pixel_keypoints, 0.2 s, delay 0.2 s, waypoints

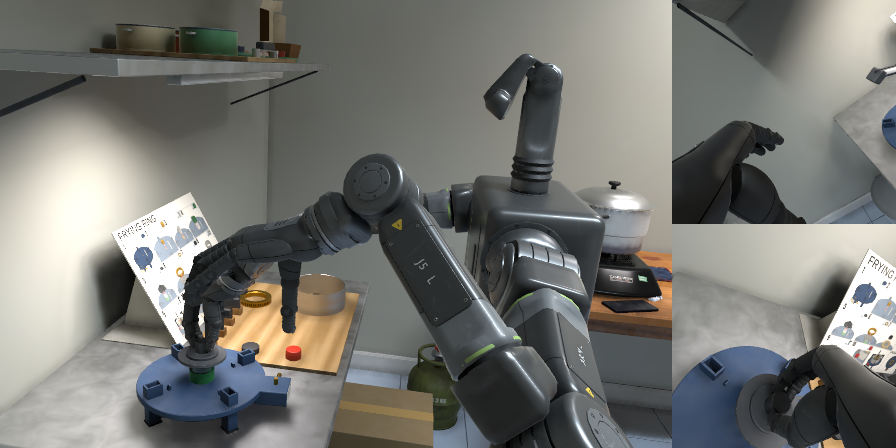R -251 222 1054, -8 98 19, -80 -18 58, 17, tips 15 29 124, 24 62 125, 5 60 126, -11 43 56, -22 42 51. L -110 98 675, -35 89 31, 92 38 -5, 96, tips 15 12 123, 21 -106 124, 4 -106 125, -13 -107 122, -28 -104 102. Base. Camera 1510, 5 -96 -28

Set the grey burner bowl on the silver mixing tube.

R369583500371677504363671497t502528490i498486495m501488494r500500500l500500500 L440487499452646500365592499 B500500500
